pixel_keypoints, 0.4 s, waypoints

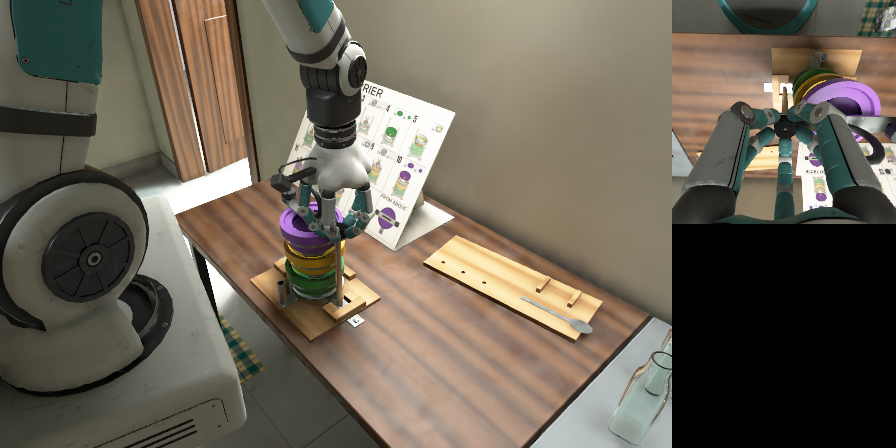R 4 4 764, 3 82 57, 25 -56 79, 27, tips 0 -22 146, 21 -10 147, 15 17 146, -10 18 146, -20 -5 146. Base. Camera 1384, -3 -82 -57

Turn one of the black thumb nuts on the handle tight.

R499401501499512506504493496t500504500i497504500m497498500r501495500l504500500 B500500500
